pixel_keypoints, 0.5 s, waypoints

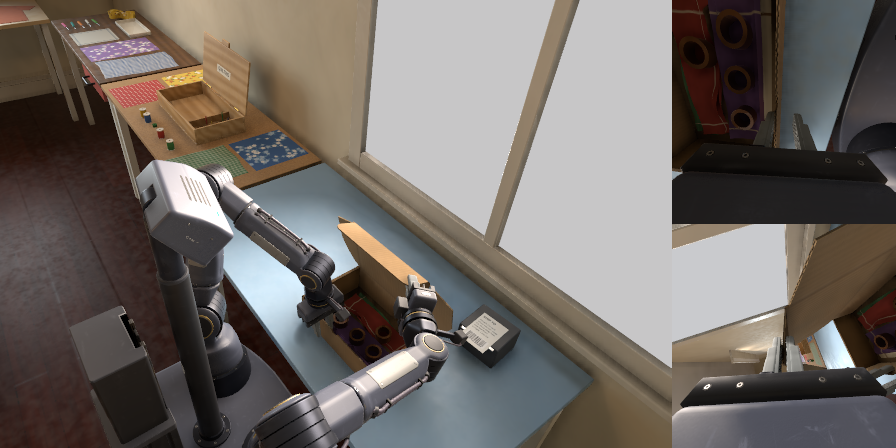R 169 132 1077, 2 -51 86, -23 83 50, 6. L -33 271 1252, 5 73 68, -81 43 -40, 25. Base. Camera 1070, 3 -78 -63

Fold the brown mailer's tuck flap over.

R578652511575583500572599506 L475616491472665492485654490 B500499500
